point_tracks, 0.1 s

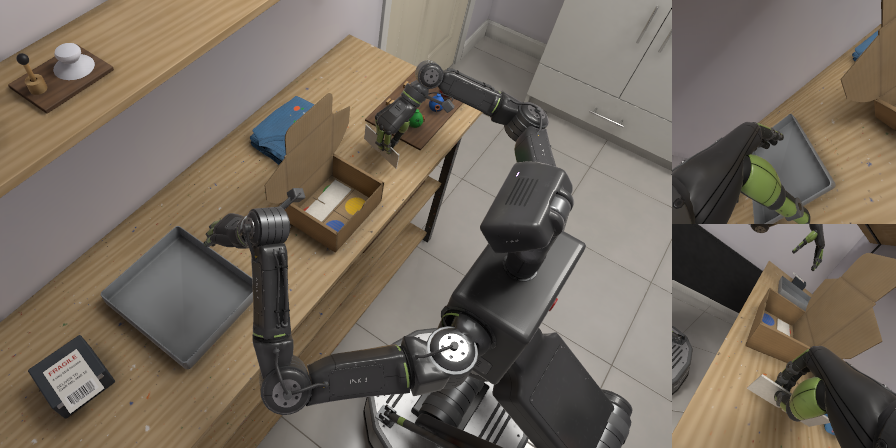R 147 -212 1544, -11 64 76, -79 41 -46, 0, tips 15 40 123, 23 53 125, 7 53 125, -10 42 57, -22 41 52. L -200 53 1187, -3 57 82, 80 51 -33, 96, tips 15 12 123, 21 -106 124, 4 -106 125, -13 -107 122, -28 -104 102. Base. Camera 2015, 3 -57 -82
0: (396.5, 112.1, 1.452)
1: (390.8, 145.1, 1.548)
2: (385.4, 147.6, 1.539)
3: (0.015, 0.040, 0.123)
4: (0.023, 0.053, 0.125)
5: (0.007, 0.053, 0.125)
6: (-0.010, 0.042, 0.057)
7: (-0.022, 0.041, 0.052)
10: (234.3, 214.8, 1.089)
11: (261.6, 262.4, 1.168)
12: (221.2, 233.8, 1.207)
13: (0.015, 0.012, 0.123)
14: (0.021, -0.106, 0.124)
15: (0.004, -0.106, 0.125)
16: (-0.013, -0.107, 0.122)
17: (-0.028, -0.104, 0.102)
base: (0.000, 0.000, 0.000)

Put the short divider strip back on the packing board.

0: (397.5, 106.6, 1.437)
1: (391.6, 140.3, 1.533)
2: (386.2, 142.8, 1.524)
3: (0.018, 0.055, 0.117)
4: (0.021, 0.043, 0.121)
5: (0.006, 0.044, 0.120)
6: (-0.010, 0.042, 0.056)
7: (-0.021, 0.040, 0.052)
